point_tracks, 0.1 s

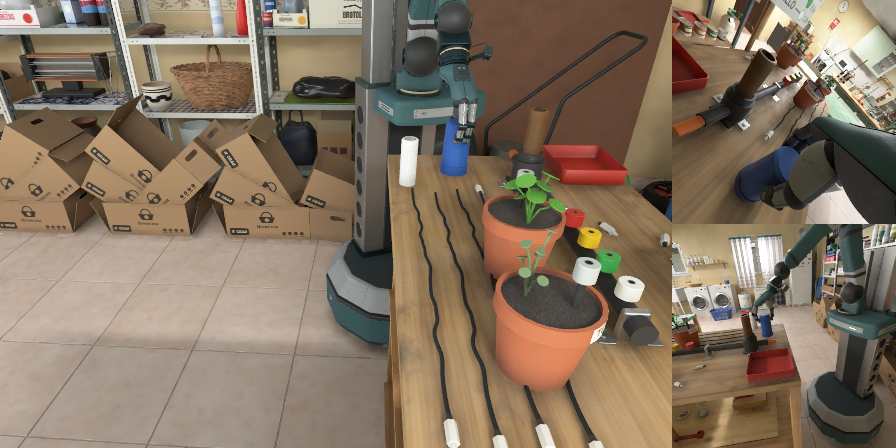R 264 -196 974, -1 85 52, 2 52 -85, 47, tips 15 14 124, 21 76 125, 4 76 125. Base. Camera 1249, -1 -87 -50
0: (466.9, 74.6, 0.912)
1: (454.0, 126.6, 1.002)
2: (461.9, 137.4, 0.946)
3: (0.015, 0.014, 0.124)
4: (0.021, 0.076, 0.125)
5: (0.004, 0.076, 0.125)
base: (0.000, 0.000, 0.000)

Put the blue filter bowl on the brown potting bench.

0: (466.7, 75.0, 0.912)
1: (453.8, 126.8, 1.004)
2: (461.8, 137.9, 0.945)
3: (0.015, 0.012, 0.124)
4: (0.021, 0.079, 0.125)
5: (0.004, 0.078, 0.125)
